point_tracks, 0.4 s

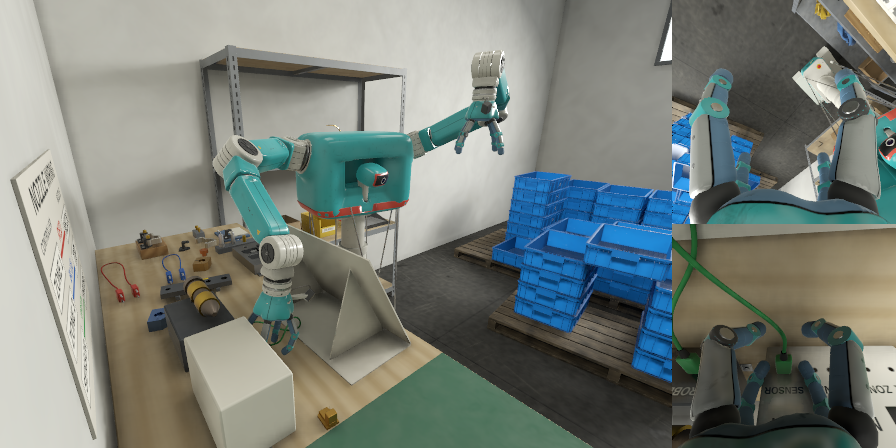R -145 264 698, -15 97 17, -13 15 -98, 55, tips 0 -35 124, 34 0 124, 0 34 123, -33 0 123. L 399 -211 906, 1 95 30, -89 15 -44, 126, tips 0 73 123, 73 0 123, 0 -73 123, -73 0 123. Base. Camera 510, -1 -95 -30
0: (274.9, 293.0, 0.678)
1: (273.8, 336.0, 0.735)
2: (262.4, 354.3, 0.662)
3: (0.000, -0.035, 0.124)
4: (0.034, 0.000, 0.124)
5: (0.000, 0.034, 0.123)
6: (-0.033, 0.000, 0.123)
10: (482.1, 102.5, 0.870)
11: (458.0, 149.1, 0.874)
12: (494.0, 146.9, 0.938)
13: (0.000, 0.073, 0.123)
14: (0.073, 0.000, 0.123)
15: (0.000, -0.073, 0.123)
16: (-0.073, 0.000, 0.123)
base: (0.000, 0.000, 0.000)

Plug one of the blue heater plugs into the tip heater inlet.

0: (282.7, 277.0, 0.684)
1: (279.8, 322.8, 0.732)
2: (271.9, 335.1, 0.677)
3: (0.000, -0.023, 0.120)
4: (0.019, 0.000, 0.119)
5: (0.000, 0.020, 0.120)
6: (-0.020, 0.000, 0.119)
10: (482.2, 102.5, 0.870)
11: (458.0, 149.1, 0.874)
12: (494.0, 146.9, 0.938)
